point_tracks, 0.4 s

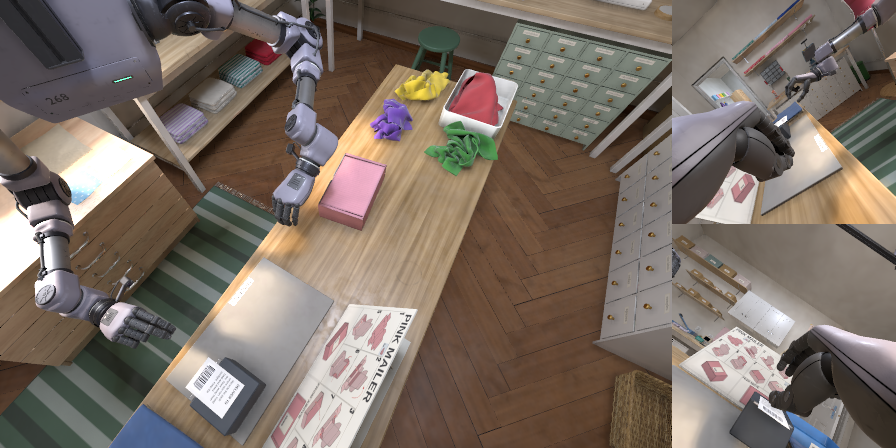R -388 245 697, 82 50 27, 45 -29 -84, 30, tips 15 24 124, 22 69 125, 5 70 125, -11 40 66, -27 38 60. L -143 -17 817, -21 76 61, 49 -46 74, 0, tips 14 -42 123, 21 -51 126, 5 -50 125, -11 -51 121, -29 -52 110. Base. Camera 1669, -2 -50 -87
0: (113.3, 307.6, 0.664)
1: (166.8, 329.5, 0.718)
2: (166.4, 329.7, 0.676)
3: (0.015, 0.024, 0.124)
4: (0.022, 0.069, 0.125)
5: (0.005, 0.070, 0.125)
6: (-0.011, 0.040, 0.066)
7: (-0.027, 0.038, 0.060)
10: (286.7, 178.9, 0.743)
11: (284.1, 215.2, 0.824)
12: (279.6, 218.5, 0.809)
13: (0.014, -0.042, 0.123)
14: (0.021, -0.051, 0.126)
15: (0.005, -0.050, 0.125)
16: (-0.011, -0.051, 0.121)
17: (-0.029, -0.052, 0.110)
base: (0.000, 0.000, 0.000)

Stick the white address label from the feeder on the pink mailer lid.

0: (113.7, 307.2, 0.665)
1: (167.1, 329.1, 0.719)
2: (166.7, 329.4, 0.676)
5: (0.005, 0.069, 0.125)
10: (287.0, 178.6, 0.744)
11: (284.4, 215.0, 0.824)
12: (279.8, 218.3, 0.810)
13: (0.015, -0.044, 0.123)
14: (0.021, -0.050, 0.125)
15: (0.005, -0.049, 0.125)
base: (0.013, -0.022, 0.001)
